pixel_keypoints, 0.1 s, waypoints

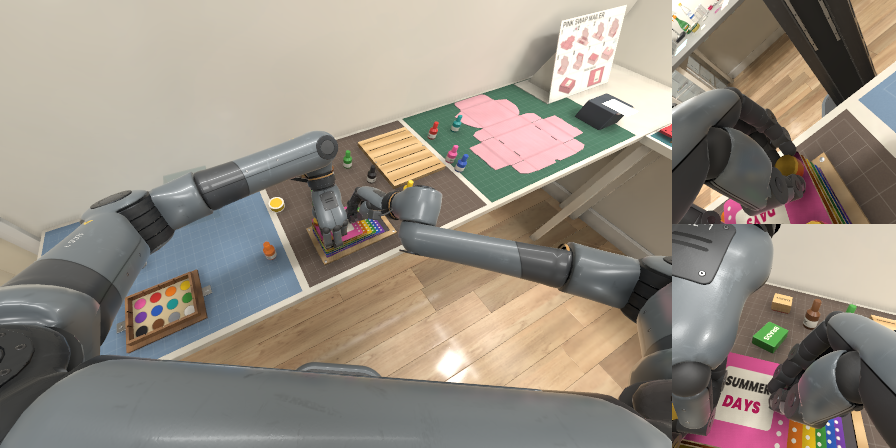R 42 -20 684, -43 54 72, -28 -84 46, 0, tips 16 41 123, 24 52 124, 6 49 123, -13 41 61. L -22 32 652, 0 58 81, -40 -74 53, 19, tips 19 -31 124, 25 -67 124, 6 -66 125, -13 -40 66. Base. Head 4 56. Camera 640, 0 -56 -83

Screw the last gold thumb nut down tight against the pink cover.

R539446505516493504513484504t501504499i500498499m500501500r500500499 L490473505491512496491523509t501468485i499517494m500518492r500500495 B500500501 E497498
